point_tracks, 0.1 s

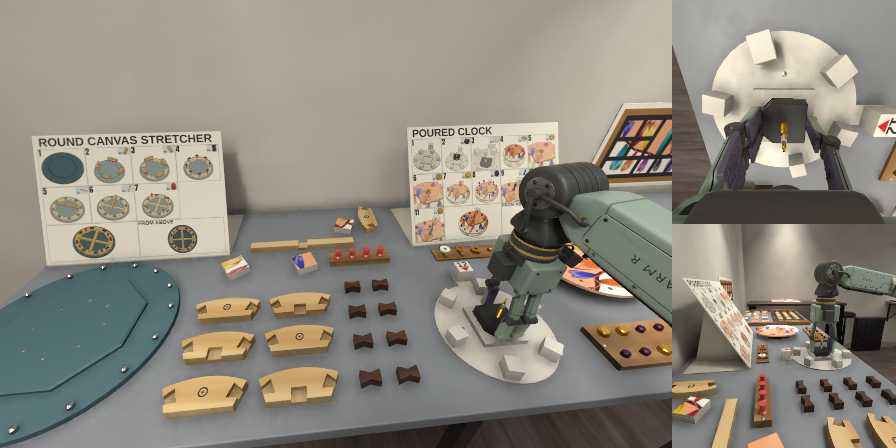R 293 160 495, 1 83 56, -10 -56 82, 55. Base. Camera 1318, 0 -83 -55
0: (523.4, 261.9, 0.428)
1: (511.3, 330.5, 0.464)
2: (486.8, 295.9, 0.526)
base: (0.000, 0.000, 0.000)

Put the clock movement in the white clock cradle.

0: (522.2, 265.7, 0.433)
1: (508.0, 331.0, 0.472)
2: (486.8, 300.7, 0.527)
